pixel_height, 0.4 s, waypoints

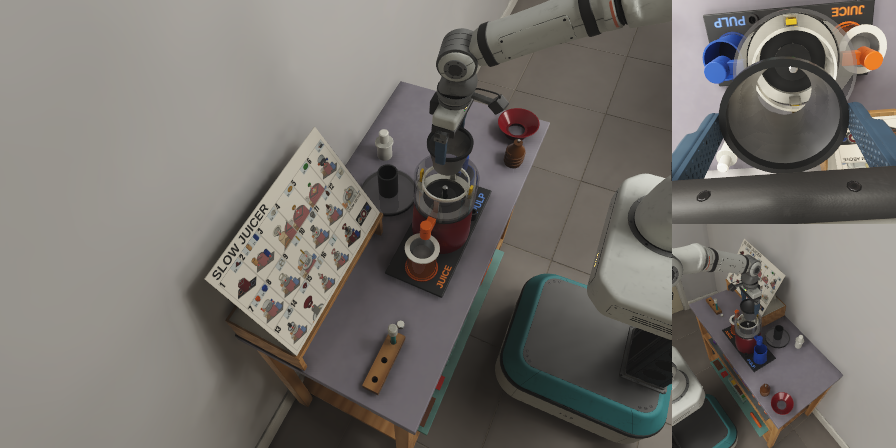R 147 819 708, 1 100 0, -48 0 -88, 97. Camera 1177, -10 84 53, 99 12 0

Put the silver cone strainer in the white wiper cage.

R449149344500501501494
